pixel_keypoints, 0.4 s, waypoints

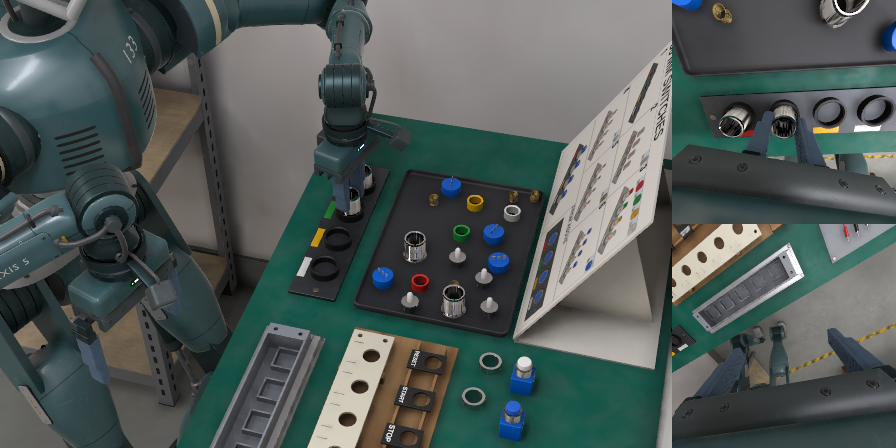R -227 128 1273, 4 73 68, -57 58 -58, 110. L 22 -44 1727, 5 73 68, -55 59 -59, 29. Base. Camera 1195, -4 -73 -68

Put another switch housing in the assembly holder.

R282556500 L510371503505473503521449502
